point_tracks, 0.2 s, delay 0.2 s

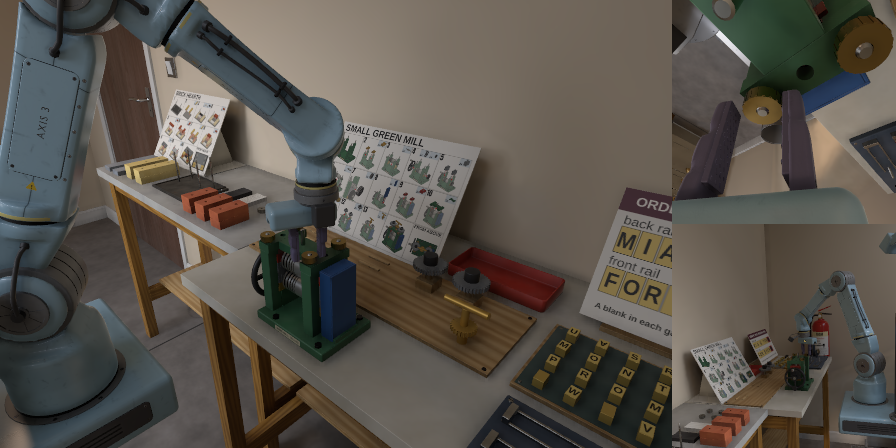R -30 41 706, 0 90 43, 94 -15 31, 32. Base. Camera 1369, -1 -91 -42
0: (315.0, 179.0, 0.654)
1: (301.4, 251.0, 0.698)
2: (331.8, 245.5, 0.714)
base: (0.000, 0.000, 0.000)

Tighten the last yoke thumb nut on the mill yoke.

0: (309.5, 177.2, 0.663)
1: (305.5, 253.1, 0.692)
2: (316.9, 238.7, 0.737)
